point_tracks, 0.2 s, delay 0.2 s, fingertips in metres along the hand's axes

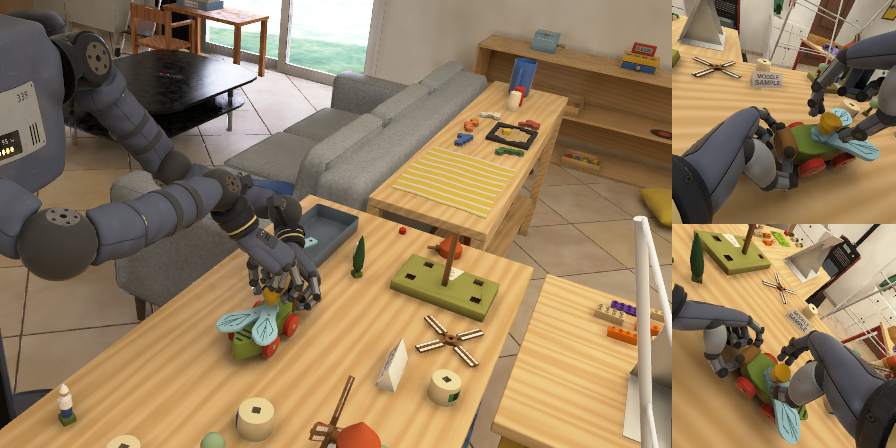R -118 124 1165, -12 87 48, 98 20 -11, 38, tips 15 21 124, 24 73 126, 6 73 125, -10 41 60, -22 40 54. L -102 162 1239, -43 84 -35, -89 -31 34, 27, tips 16 -19 107, 16 -77 108, 6 -45 63, -10 -43 56, -22 -42 51. Camera 781, 11 -87 -49
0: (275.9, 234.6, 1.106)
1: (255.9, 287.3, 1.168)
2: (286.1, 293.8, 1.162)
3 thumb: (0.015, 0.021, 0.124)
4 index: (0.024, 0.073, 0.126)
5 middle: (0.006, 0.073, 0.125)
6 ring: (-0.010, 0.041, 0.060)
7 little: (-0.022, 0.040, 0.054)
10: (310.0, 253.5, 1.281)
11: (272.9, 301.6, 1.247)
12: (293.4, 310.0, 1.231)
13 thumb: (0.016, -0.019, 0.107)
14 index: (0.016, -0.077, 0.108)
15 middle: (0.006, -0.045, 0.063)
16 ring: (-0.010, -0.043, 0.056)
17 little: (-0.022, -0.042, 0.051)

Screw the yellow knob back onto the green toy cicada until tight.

0: (276.2, 234.2, 1.107)
1: (257.1, 293.8, 1.150)
2: (284.3, 286.7, 1.179)
4 index: (0.024, 0.072, 0.126)
5 middle: (0.006, 0.072, 0.125)
6 ring: (-0.010, 0.041, 0.065)
7 little: (-0.021, 0.039, 0.058)
10: (310.1, 253.4, 1.281)
11: (276.4, 302.8, 1.245)
12: (290.2, 308.5, 1.234)
13 thumb: (0.016, -0.034, 0.102)
14 index: (0.019, -0.061, 0.103)
15 middle: (0.006, -0.044, 0.063)
16 ring: (-0.011, -0.043, 0.055)
